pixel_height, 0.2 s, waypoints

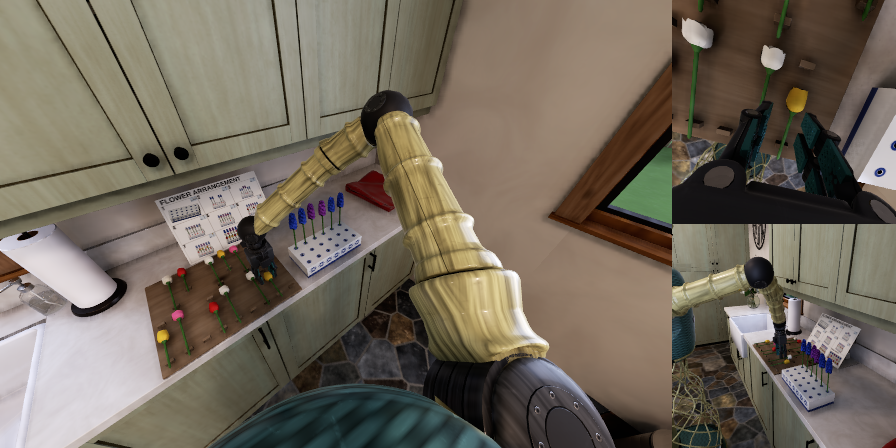R -265 682 528, -4 100 5, 77 0 63, 40. Base. Camera 769, 0 64 77, 100 0 0

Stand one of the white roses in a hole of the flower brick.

R258277081488500491500 B500500500
